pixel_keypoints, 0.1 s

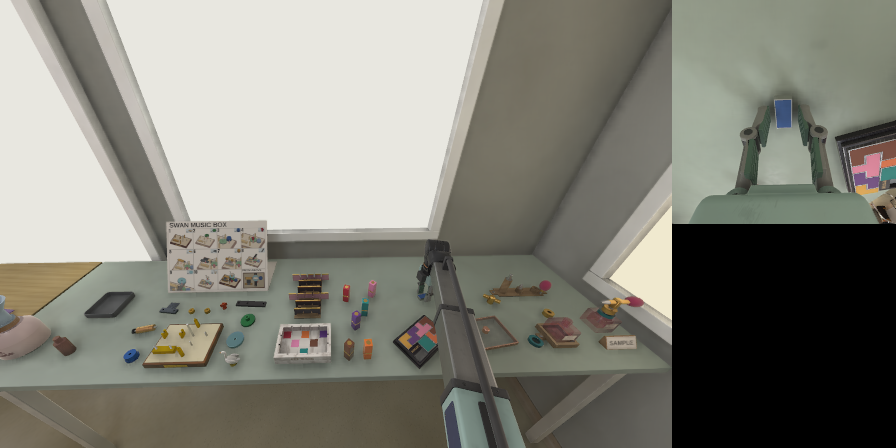R 361 287 918, 0 86 51, 29 49 -82, 35. Base. Camera 740, 0 -86 -51

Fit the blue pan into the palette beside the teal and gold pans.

R593570500583598492589607508 B500500500
